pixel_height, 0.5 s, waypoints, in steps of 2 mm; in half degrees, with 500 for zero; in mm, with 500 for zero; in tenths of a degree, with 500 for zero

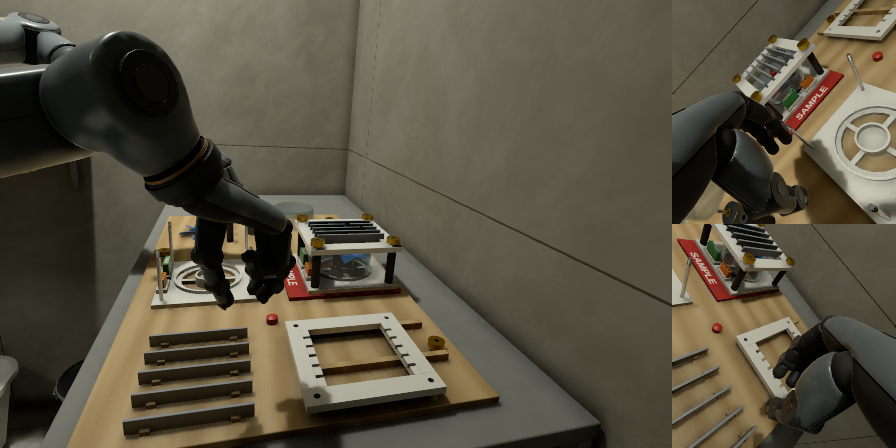R -86 202 374, 0 100 0, 76 0 65, 21, tips 17 28 123, 25 66 125, 6 66 124, -13 40 67. L -236 214 746, 3 100 0, -100 3 3, 48, tips 17 -15 124, 27 -80 125, 6 -79 125, -13 -40 66. Base. Camera 1171, 2 31 95, 100 -7 0

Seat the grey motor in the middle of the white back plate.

R242289485500500500499t500500500i500500500m500499500r500501500 L252199461501525503500t500500500i500500500m500500500r500500500
